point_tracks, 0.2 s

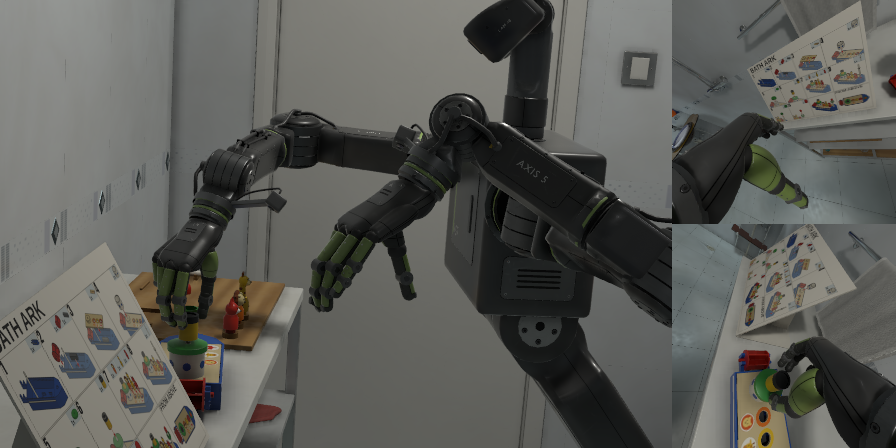R -213 132 1637, -6 98 20, -51 14 -85, 42, tips 15 18 124, 24 75 125, 7 75 125, -10 41 64, -21 39 59. L 33 81 1299, -5 98 20, 90 -4 42, 96, tips 15 12 123, 21 -106 124, 4 -106 125, -13 -107 122, -28 -104 102. Base. Camera 613, 6 -98 -21
0: (191.6, 233.5, 1.613)
1: (202.1, 309.2, 1.663)
2: (175.8, 318.2, 1.611)
3: (0.015, 0.018, 0.124)
4: (0.024, 0.075, 0.125)
5: (0.007, 0.075, 0.125)
6: (-0.010, 0.041, 0.064)
7: (-0.021, 0.039, 0.059)
10: (369.6, 190.9, 1.274)
11: (407.1, 289.5, 1.323)
12: (317.7, 296.0, 1.274)
13: (0.015, 0.012, 0.123)
14: (0.021, -0.106, 0.124)
15: (0.004, -0.106, 0.125)
16: (-0.013, -0.107, 0.122)
17: (-0.028, -0.104, 0.102)
base: (0.000, 0.000, 0.000)

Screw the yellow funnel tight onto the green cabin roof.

0: (190.7, 233.6, 1.615)
1: (194.9, 308.5, 1.668)
2: (181.1, 319.3, 1.608)
4: (0.024, 0.076, 0.125)
5: (0.007, 0.076, 0.125)
6: (-0.010, 0.041, 0.066)
7: (-0.021, 0.040, 0.059)
10: (369.4, 191.2, 1.274)
11: (407.0, 289.8, 1.323)
12: (317.6, 296.3, 1.274)
